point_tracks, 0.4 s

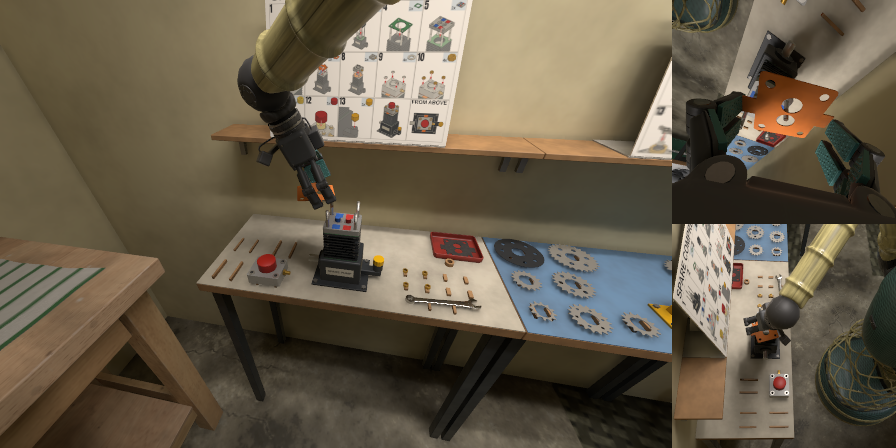R -31 -80 576, 39 68 62, -12 -63 77, 99. Camera 509, 0 -82 -57
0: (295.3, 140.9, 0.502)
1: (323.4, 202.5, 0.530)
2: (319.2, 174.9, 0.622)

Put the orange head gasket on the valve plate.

0: (324.0, 147.4, 0.498)
1: (344.6, 211.6, 0.518)
2: (351.0, 182.8, 0.604)
